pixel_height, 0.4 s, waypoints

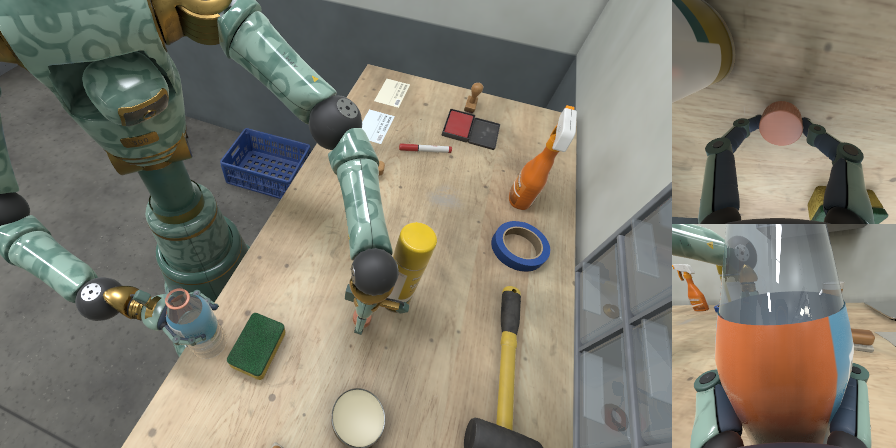R -180 555 215, 98 2 -19, -19 0 -98, 38, tips 0 -25 96, 0 24 96. L 71 636 256, -1 100 0, -30 0 -95, 25, tips 0 16 95, 0 -20 96. Camera 662, 3 81 59, 100 -4 0

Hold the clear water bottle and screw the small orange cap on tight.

R205321103500500500483t500518495i500469487 L341293104500449500485t500469478i500543461
